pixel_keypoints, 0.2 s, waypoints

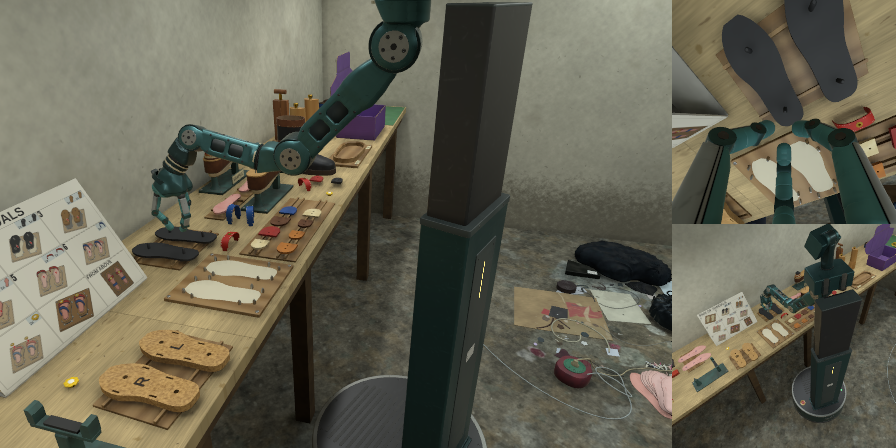R -424 0 1266, 0 90 43, 97 -11 23, 24, tips 0 -21 153, 17 10 153, -17 10 153. Base. Camera 1465, 0 -90 -44

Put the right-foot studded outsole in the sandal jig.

R336440502334504502354500503t500500499i501500500m499500500
